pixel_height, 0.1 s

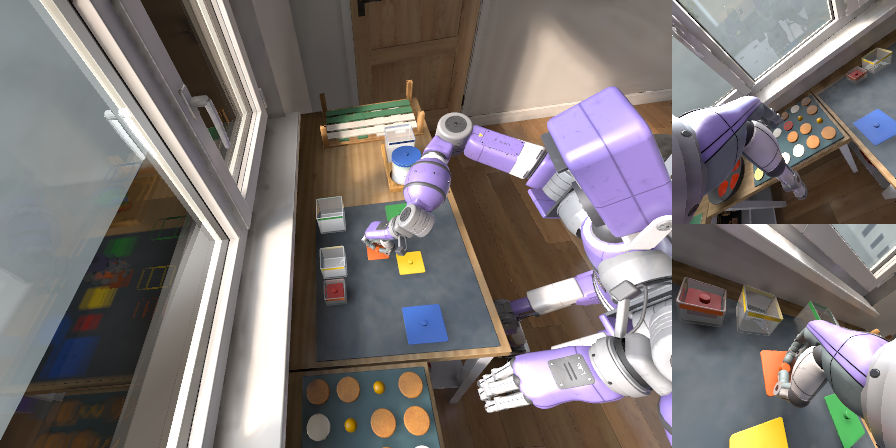R 16 852 570, -2 100 2, -85 -3 53, 4, tips 18 33 106, 18 59 108, 6 44 63, -10 42 56. L 214 577 119, 0 100 0, 100 0 5, 96, tips 15 12 123, 21 -106 124, 4 -106 125, -13 -107 122. Base. Camera 915, -11 77 63, 99 13 0

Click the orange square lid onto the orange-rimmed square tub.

R362258081500500501496t501504498i501495497m500500500r500500500 L523383338500500500500 B500500500
